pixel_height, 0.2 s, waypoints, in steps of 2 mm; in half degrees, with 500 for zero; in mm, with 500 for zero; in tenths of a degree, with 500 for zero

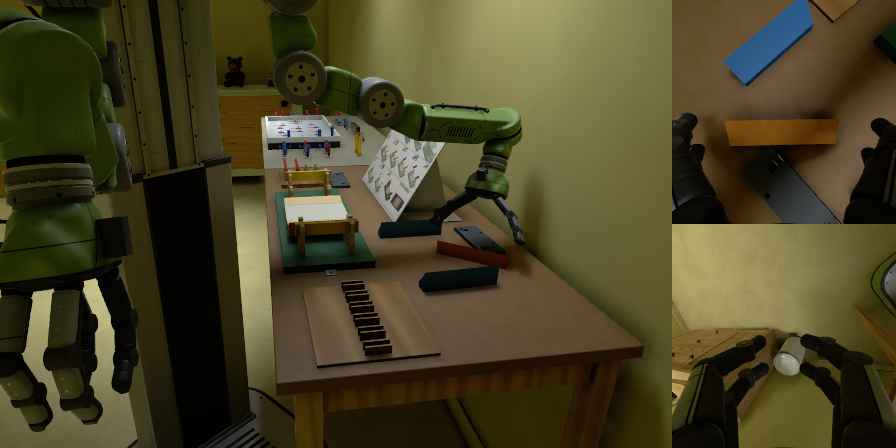R -200 264 298, 13 94 -32, -3 33 94, 37, tips 18 -27 147, 18 26 146, -18 26 146, -18 -27 147. L 314 420 980, -26 89 -38, -84 -1 55, 126, tips 18 96 132, 18 -96 133, -18 -96 132, -18 96 132. Base. Camera 1259, 0 37 93, 100 0 0

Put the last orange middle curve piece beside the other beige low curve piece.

R082391497500500500501i500500500m500500500r500500500 L474235418500499500500t500500500i500499499m500500500r500500500 B500500500
